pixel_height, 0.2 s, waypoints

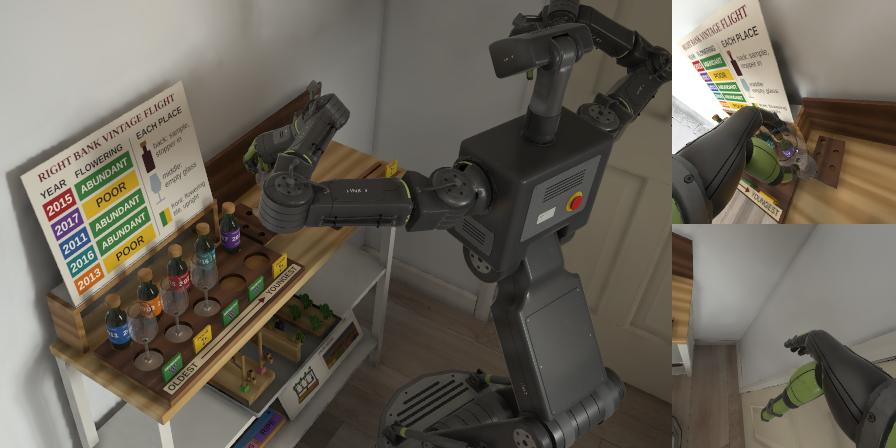R 500 925 1743, 0 100 0, -35 0 94, 96, tips 15 -12 123, 21 106 124, 4 106 125, -13 107 122, -28 104 102. L -112 1018 1397, -15 96 24, 98 11 19, 47, tips 15 -14 124, 24 -75 125, 6 -76 125, -10 -42 56, -22 -42 51. Base. Camera 1256, 3 65 76, 100 -4 0

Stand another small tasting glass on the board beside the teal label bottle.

R517063331500500500500 L262176246499506502485t501487498i499506500m500506499r500501500l500500500 B500500500
